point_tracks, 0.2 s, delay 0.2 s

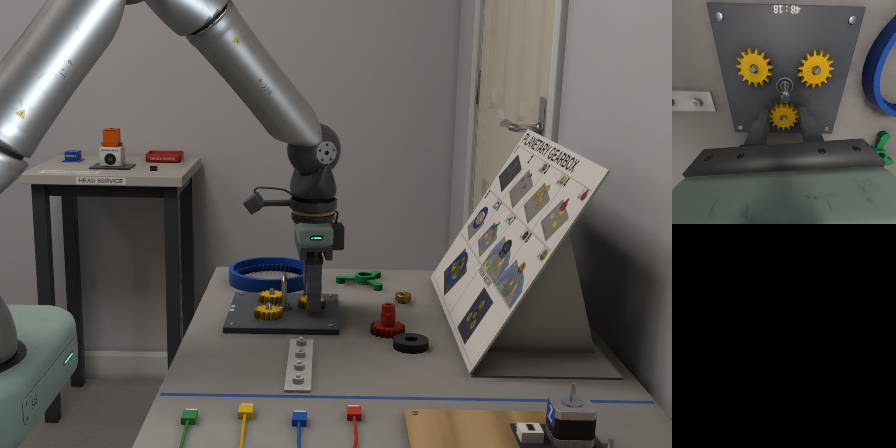R -36 111 1273, -2 97 23, -12 -23 97, 40. Base. Camera 422, 2 -97 -22
0: (312.1, 218.7, 1.246)
1: (312.9, 303.6, 1.243)
2: (309.3, 291.0, 1.302)
base: (0.000, 0.000, 0.000)

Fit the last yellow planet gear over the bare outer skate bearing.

0: (312.1, 222.0, 1.247)
1: (311.7, 302.5, 1.264)
2: (310.5, 298.2, 1.284)
